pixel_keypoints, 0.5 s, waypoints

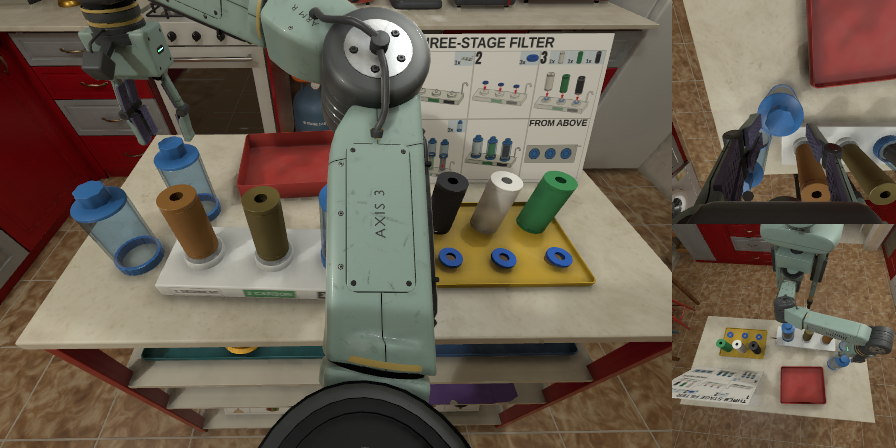R -279 -156 508, 0 67 74, 100 3 -2, 56. Base. Head 13 48. Camera 472, 0 -67 -74

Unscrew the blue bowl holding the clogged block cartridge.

R376211295382344365422368304 B500500500 E499500
